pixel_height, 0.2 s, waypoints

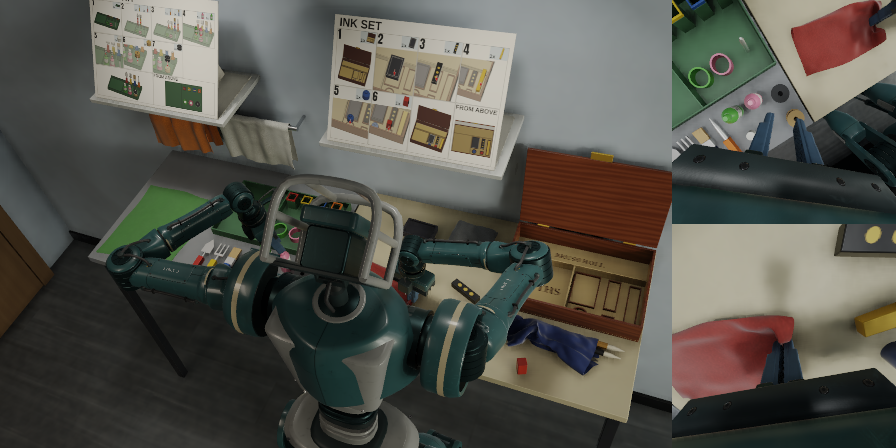R -17 1498 1029, -5 100 4, 81 7 -58, 3. L -354 1331 1114, 25 97 4, 37 -6 -93, 28. Base. Camera 1512, -11 75 65, 99 15 0

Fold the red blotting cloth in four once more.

R411296012500500500503 L277243181501500501500 B500500500
